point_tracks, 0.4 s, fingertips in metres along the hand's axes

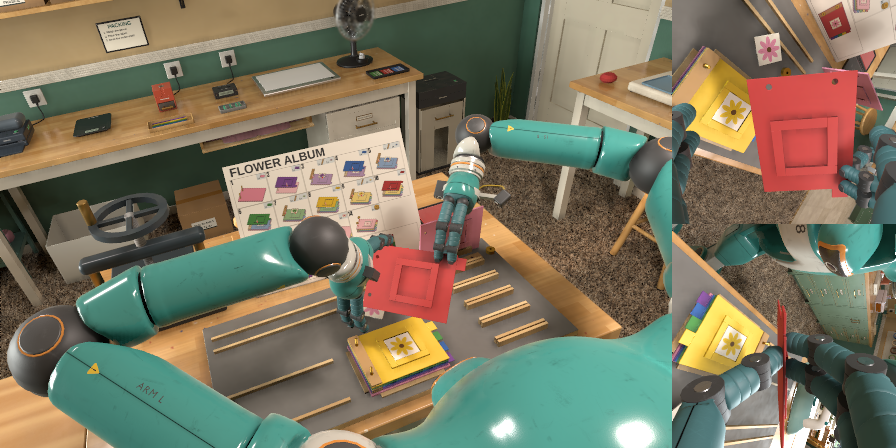R 189 53 821, -28 93 -24, -32 -33 -89, 0, tips 0 -7 145, 12 7 146, -12 5 146. L 59 95 789, 34 29 89, 35 -92 17, 126, tips 0 76 145, 12 -74 146, -12 -74 146. Base. Camera 1638, -10 -80 -59
0: (460.8, 190.2, 0.850)
1: (446.1, 255.6, 0.830)
2: (444.7, 252.4, 0.812)
3 thumb: (0.000, -0.007, 0.145)
4 index: (0.012, 0.007, 0.146)
5 middle: (-0.012, 0.005, 0.146)
10: (348.0, 265.2, 0.682)
11: (386.0, 239.6, 0.801)
12: (355.6, 323.2, 0.777)
13 thumb: (0.000, 0.076, 0.145)
14 index: (0.012, -0.074, 0.146)
15 middle: (-0.012, -0.074, 0.146)
base: (0.000, 0.000, 0.000)

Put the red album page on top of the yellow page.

0: (460.9, 190.0, 0.850)
1: (446.1, 255.5, 0.830)
2: (444.8, 252.3, 0.812)
3 thumb: (0.000, 0.013, 0.134)
4 index: (0.012, -0.010, 0.137)
5 middle: (-0.012, -0.017, 0.133)
10: (358.4, 259.1, 0.683)
11: (391.3, 227.0, 0.801)
12: (370.3, 313.1, 0.783)
13 thumb: (0.000, 0.076, 0.146)
